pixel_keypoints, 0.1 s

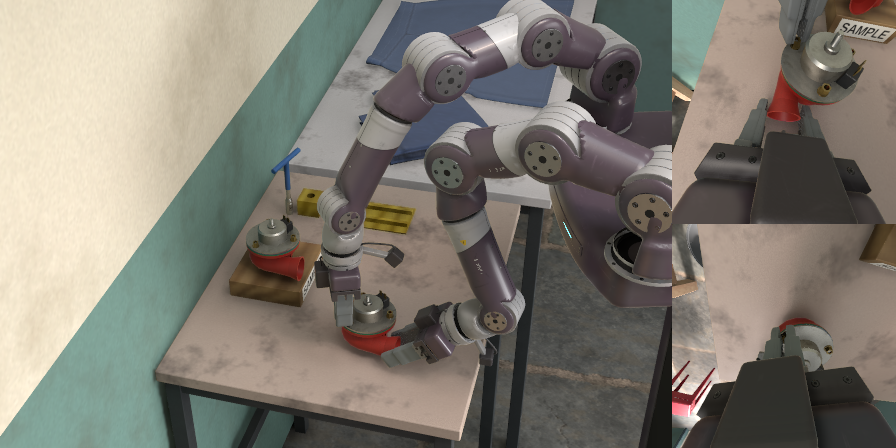R 13 159 1804, 2 81 59, -12 -58 81, 8. L 104 215 1810, -73 35 59, 35 -56 75, 46. Base. Camera 1269, -3 -81 -59

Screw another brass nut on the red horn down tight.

R506554500507644499506625502 L613653500563667499553700502 B500500500
